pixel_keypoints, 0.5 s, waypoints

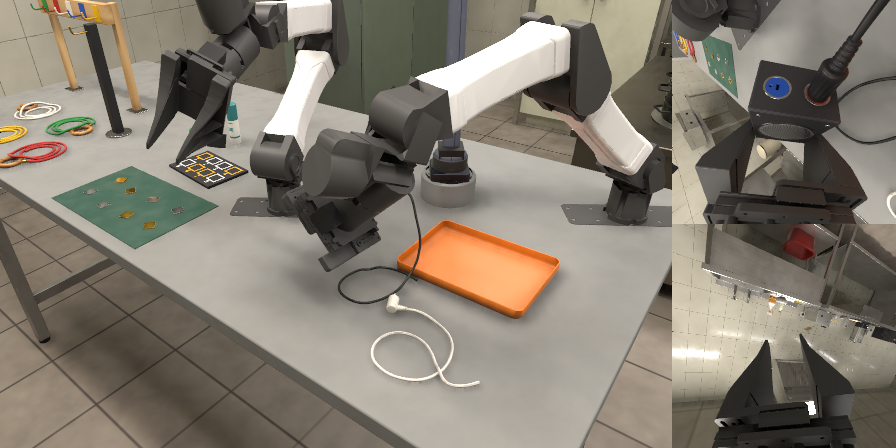R -218 -98 680, -37 73 -58, 89 46 2, 40. L -12 6 760, -56 41 72, 53 85 -8, 60. Camera 488, -4 -85 -52

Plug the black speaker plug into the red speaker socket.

R364302507289365525326399516 L536441527497537509483474533
